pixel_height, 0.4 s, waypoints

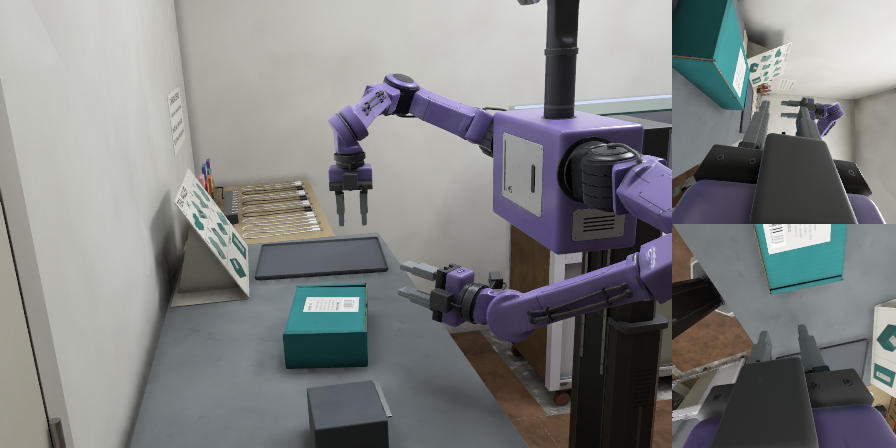R 15 406 1406, 0 100 0, -100 0 5, 40. L 108 443 1116, -74 -8 67, 11 -99 -1, 40. Base. Camera 624, -2 28 96, 100 6 0

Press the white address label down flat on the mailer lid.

done
